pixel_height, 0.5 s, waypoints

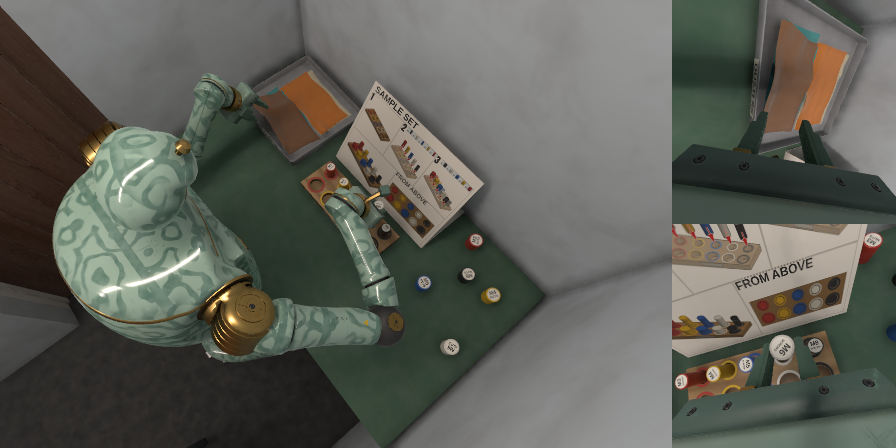R 109 1030 420, 47 82 32, 57 -1 -82, 29. L -253 1025 745, 41 85 32, 69 -52 50, 45. Base. Camera 1164, -1 94 34, 100 1 0

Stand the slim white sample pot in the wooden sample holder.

R371208100500499500497 L258111140 B500500500
